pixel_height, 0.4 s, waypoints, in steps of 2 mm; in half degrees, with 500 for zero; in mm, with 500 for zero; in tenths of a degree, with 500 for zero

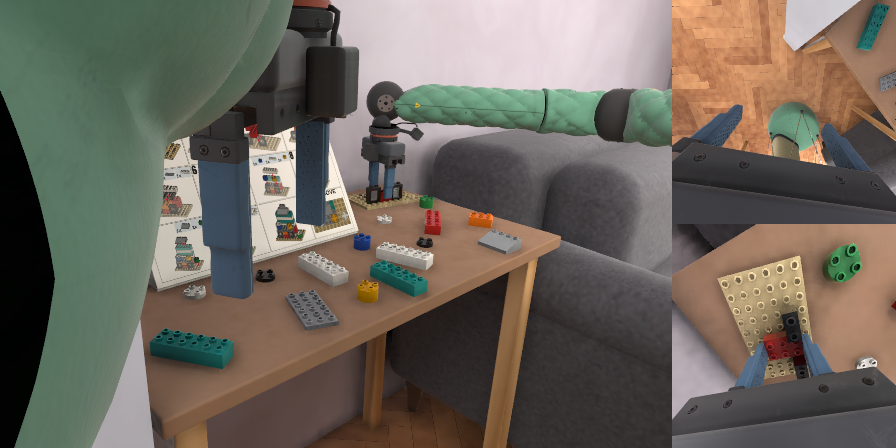R 115 344 1213, 0 100 0, 52 0 -85, 46. L -33 119 310, 1 100 0, 30 0 95, 110. Base. Camera 1113, 1 34 94, 100 -3 0

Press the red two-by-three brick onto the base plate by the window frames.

R379190384500500501515 L277233497500501500500 B500500500
